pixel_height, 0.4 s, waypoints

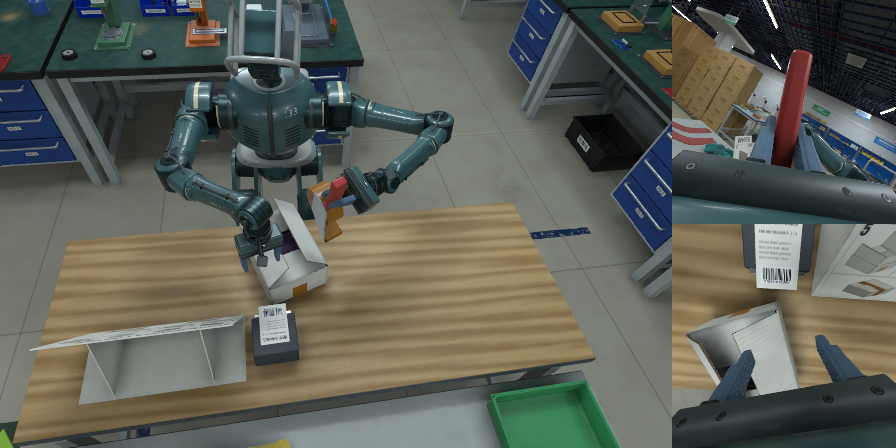R -148 961 615, -2 100 1, -90 -2 -44, 78. L 27 749 659, -71 -32 -62, -54 -32 78, 22. Base. Camera 1167, 4 79 61, 100 -5 0

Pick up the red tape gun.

R260260206500500500500 L327172450494513512478 B500500500
